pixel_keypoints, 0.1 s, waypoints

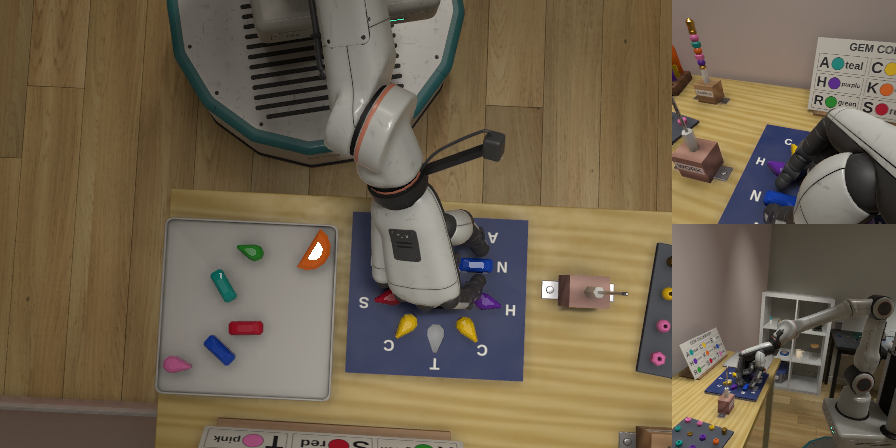R 178 53 976, 54 9 84, -10 99 -4, 10, tips 21 44 176, 22 87 178, 10 64 89, -14 61 79, -31 59 72. Base. Camera 1011, 0 -7 -100

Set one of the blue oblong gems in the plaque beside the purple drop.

R599554495641541496638581495t500500500i499502500m500500500r501500500l499500500 B499500500
